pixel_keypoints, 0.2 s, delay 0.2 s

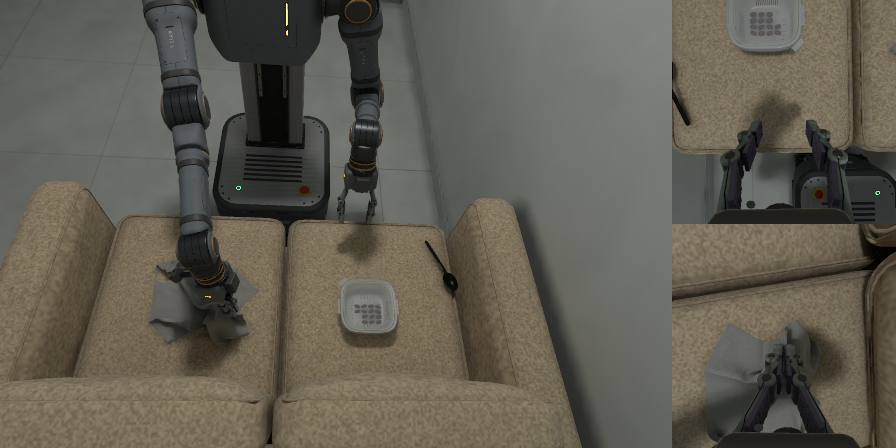R -245 198 981, 9 65 75, -17 75 -63, 1. L 50 -20 1094, -8 80 59, -100 -3 -9, 58. Camera 1033, 9 -52 -85

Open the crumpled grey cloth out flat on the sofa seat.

R384574555397591567394617557 L523427500
